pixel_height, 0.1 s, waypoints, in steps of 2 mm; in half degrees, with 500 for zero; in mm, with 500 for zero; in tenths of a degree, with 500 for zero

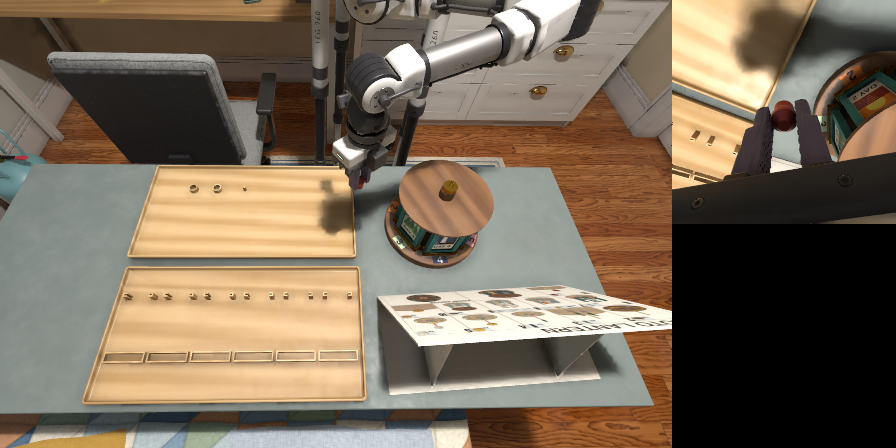R 61 535 423, 0 100 0, 78 0 62, 21. Base. Camera 1509, 2 86 51, 100 -2 0

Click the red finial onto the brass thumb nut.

R376177493500493500480 B500500500
